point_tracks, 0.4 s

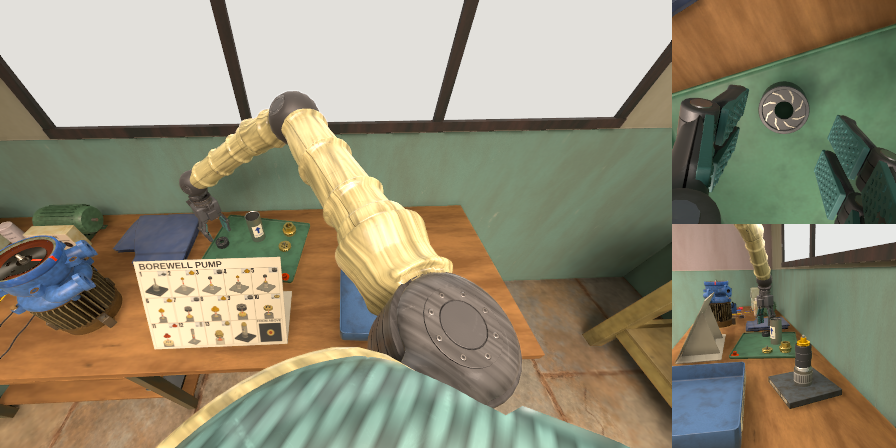R -471 26 1040, 1 71 71, 67 -53 52, 64. Base. Head -55 45. Camera 848, 0 -70 -71
0: (205.0, 206.8, 0.955)
1: (206.0, 235.4, 1.018)
2: (225.3, 224.0, 1.062)
base: (0.000, 0.000, 0.000)
head: (-0.963, 0.792)

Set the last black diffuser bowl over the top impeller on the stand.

0: (207.5, 211.3, 0.971)
1: (208.3, 239.1, 1.034)
2: (227.1, 227.7, 1.078)
head: (-0.961, 0.792)
